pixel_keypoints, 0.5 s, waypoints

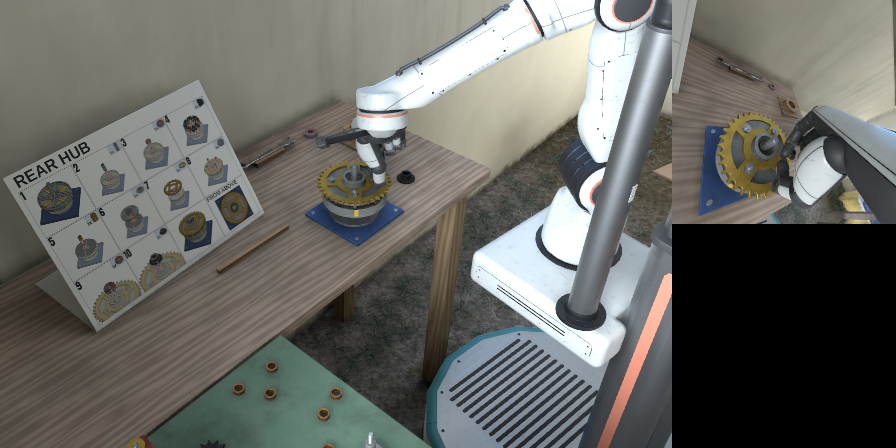R 84 -100 1460, 18 71 68, -14 -67 73, 0, tips 25 52 155, 26 80 157, 9 64 89, -14 61 80, -31 59 72. Base. Camera 957, -1 -77 -64

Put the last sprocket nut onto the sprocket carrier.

R531359501541432501539423501t501507497i501495497m500499501r500500500l501500500 B500500500
